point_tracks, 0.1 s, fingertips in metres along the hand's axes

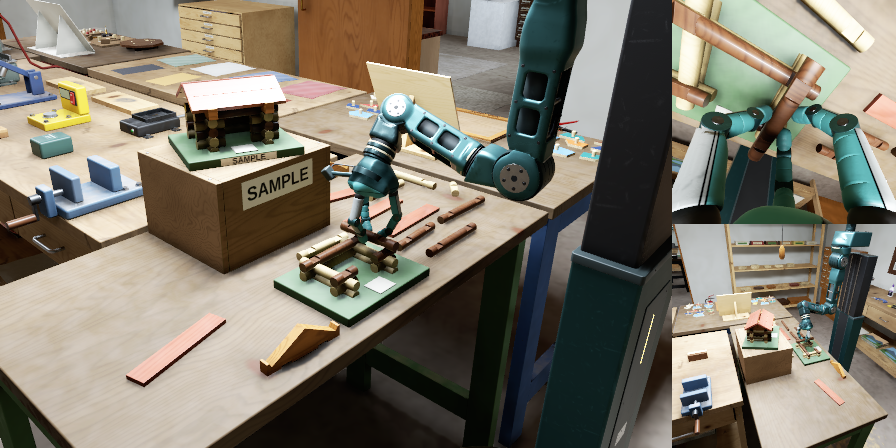R 72 16 1254, -1 90 44, 68 -32 66, 24, tips 0 -24 152, 16 9 151, -16 9 151. Base. Camera 648, 1 -90 -44
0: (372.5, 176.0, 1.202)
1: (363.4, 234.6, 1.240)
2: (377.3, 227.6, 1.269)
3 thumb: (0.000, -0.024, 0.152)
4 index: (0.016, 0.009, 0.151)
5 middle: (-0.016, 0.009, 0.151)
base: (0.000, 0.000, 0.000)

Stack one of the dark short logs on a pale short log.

0: (372.6, 177.0, 1.203)
1: (365.9, 234.3, 1.246)
2: (375.2, 229.5, 1.265)
3 thumb: (0.000, -0.020, 0.150)
4 index: (0.014, 0.008, 0.150)
5 middle: (-0.014, 0.008, 0.150)
